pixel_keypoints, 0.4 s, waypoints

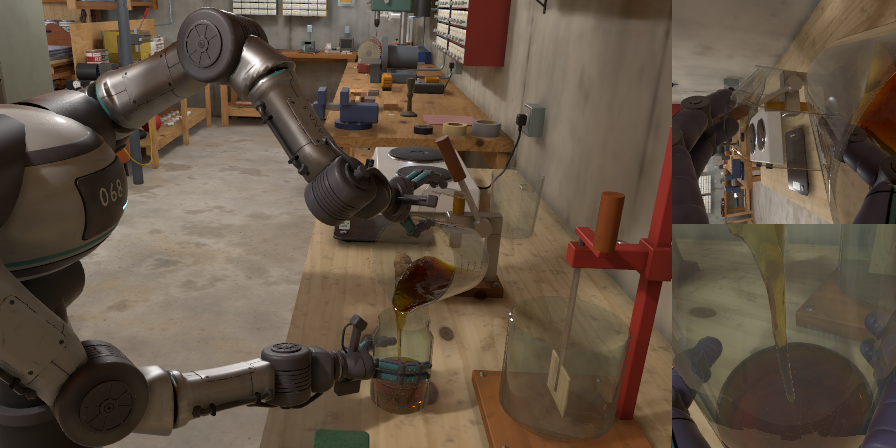R 92 174 819, 88 -4 47, 45 31 -84, 68, tips 0 -36 96, 8 43 97, -8 43 97. L 127 -25 806, 71 7 70, -16 98 7, 39, tips 0 22 94, 8 -28 97, -8 -27 97. Camera 508, 2 -94 -34

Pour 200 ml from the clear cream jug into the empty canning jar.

R489710501553672494583712509t500542489i500457494m500458494 L533459501590499501597449502t500464479i500538482m500538483
